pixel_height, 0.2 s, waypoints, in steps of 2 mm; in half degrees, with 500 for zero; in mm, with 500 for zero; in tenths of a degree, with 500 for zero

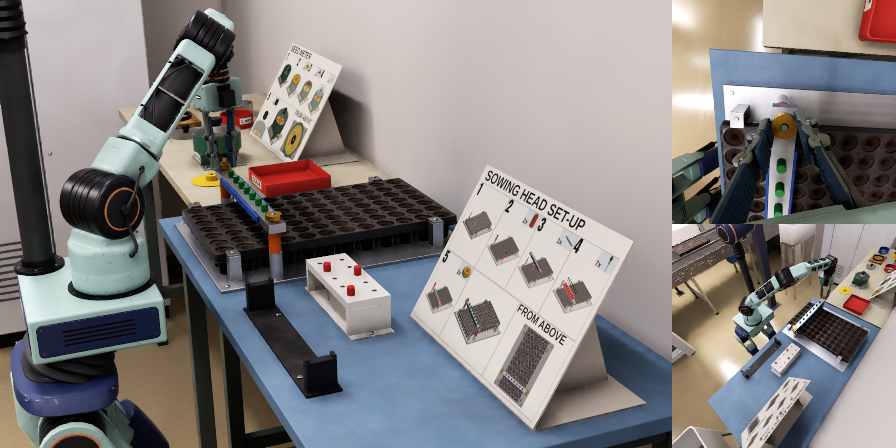R -276 627 2210, 2 100 1, 77 -2 63, 30. Base. Camera 1656, -1 34 94, 100 4 0

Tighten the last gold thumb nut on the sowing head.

R222158515500551500470 B500500500
